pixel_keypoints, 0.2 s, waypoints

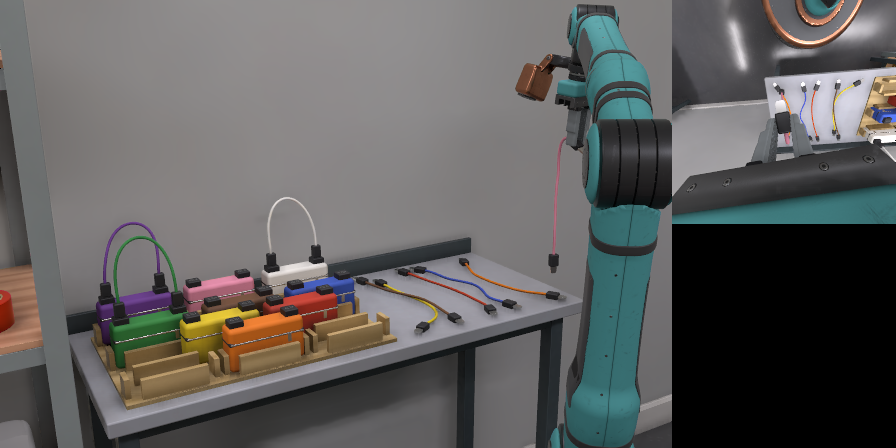R 492 -174 1562, -3 94 35, -80 18 -56, 19. Base. Camera 645, -3 -96 -27

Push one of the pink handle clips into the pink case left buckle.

R746285500740370497734373503 B500500500
